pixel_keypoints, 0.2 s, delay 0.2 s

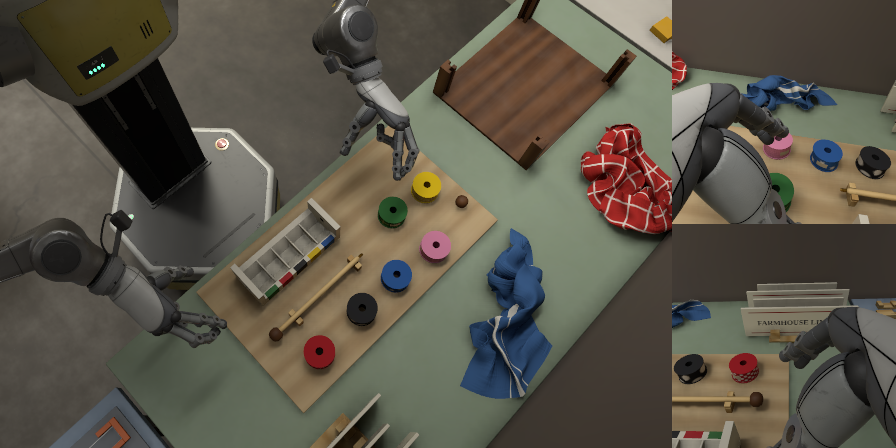R -224 124 918, 51 3 86, 48 82 -32, 96, tips 10 -5 134, 26 106 137, 6 109 135, -11 43 71. L 67 -119 1025, -26 83 49, -91 -38 16, 96, tips 10 5 134, 26 -107 137, 6 -109 135, -11 -43 72. Base. Camera 1093, 0 -35 -94

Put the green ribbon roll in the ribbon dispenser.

R368573545407531535431605541t501508500i500494498m500490500r500500500 L590332574548407558597430565t501492500i500506499m500511500r500500500 B500500500
